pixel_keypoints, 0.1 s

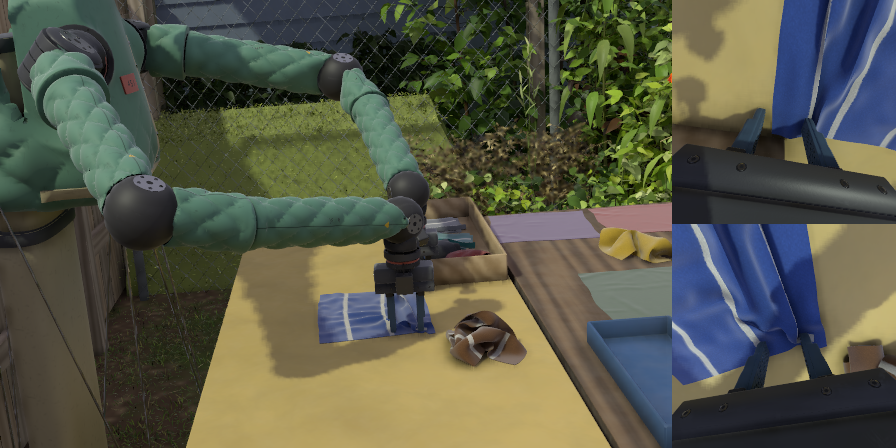R 136 193 1739, 8 96 27, 100 -6 -7, 41. L 166 133 1947, 8 96 28, -100 6 7, 48. Base. Camera 679, -8 -96 -27

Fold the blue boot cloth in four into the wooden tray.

R569560500554649500592646499 L576511500561592500596589500 B500500500
